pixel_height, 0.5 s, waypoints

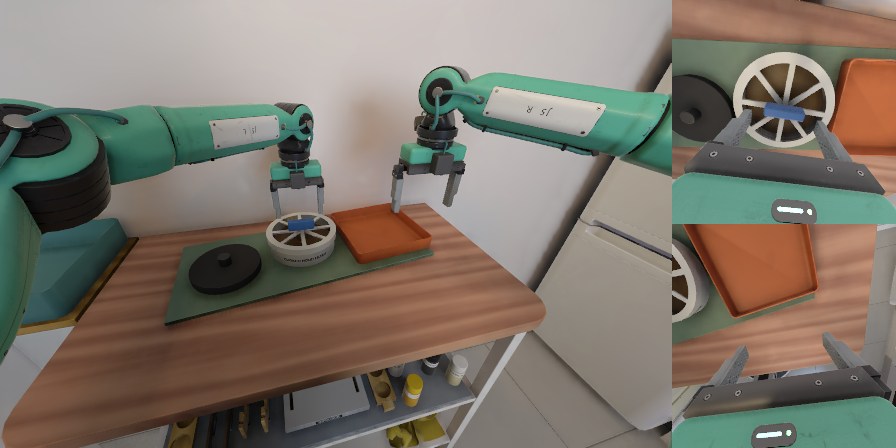R 182 237 469, 0 100 0, 98 0 22, 110. L -91 298 548, 1 100 0, 98 -1 21, 93. Base. Camera 419, 0 52 85, 100 0 0

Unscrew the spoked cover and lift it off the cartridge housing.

R421202182500500500500 L300222083500500500500 B500500500
